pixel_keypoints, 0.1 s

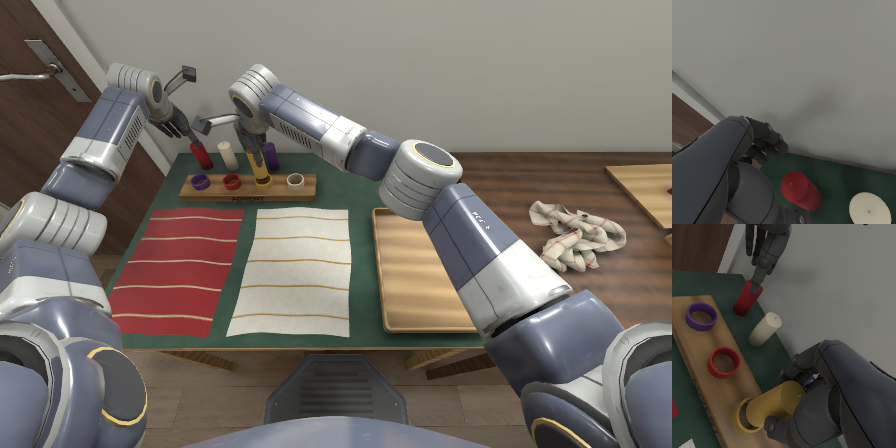R -207 -171 641, 0 57 82, -54 -69 48, 28, tips 15 24 124, 22 67 126, 4 67 125, -12 60 122, -28 83 109. L -410 -249 715, 16 45 88, 65 62 -44, 66, tips 15 -6 125, 21 -87 126, 4 -87 125, -12 -88 122, -28 -89 109. Base. Head 0 55. Camera 556, 0 -57 -82

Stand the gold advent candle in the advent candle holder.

R405336508421407512417395501t502525492i499484495m500492497r500500500 L323313500363380498349357503t500500500i500500500m500500500r500500500l500500499 B500500500
